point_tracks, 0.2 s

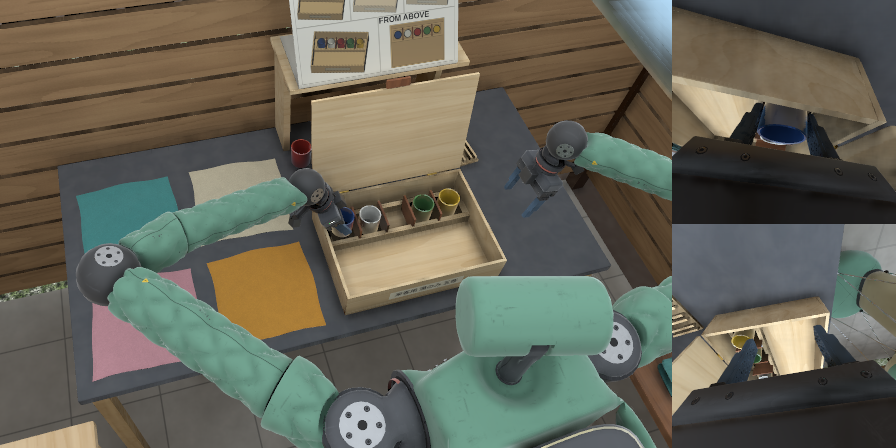R 454 -62 1581, -31 60 74, 34 79 -50, 80. L 18 -9 1666, 42 38 83, -29 -81 51, 57. Base. Camera 1450, 7 -55 -83
0: (544.1, 165.7, 1.493)
1: (507.9, 182.7, 1.606)
2: (527.5, 213.6, 1.556)
10: (321.8, 201.2, 1.567)
11: (337.4, 208.0, 1.686)
12: (346.1, 231.7, 1.646)
base: (0.000, 0.000, 0.000)

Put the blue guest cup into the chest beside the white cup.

10: (321.4, 203.7, 1.576)
11: (337.1, 210.8, 1.694)
12: (345.3, 233.3, 1.656)
